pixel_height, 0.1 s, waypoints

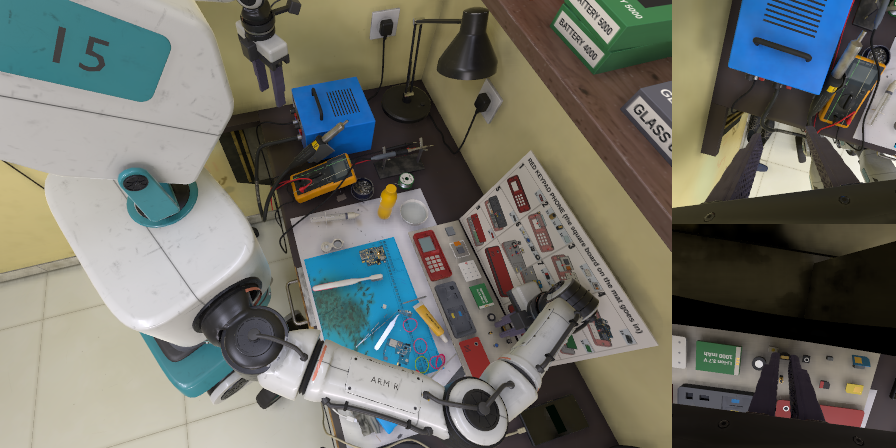R 422 869 154, -3 100 -1, 27 0 -96, 13. L -151 648 694, 0 100 0, 66 0 -76, 60. Base. Camera 898, 1 89 45, 100 -2 0

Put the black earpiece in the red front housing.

R504327036501499500497 L271092250 B500500500
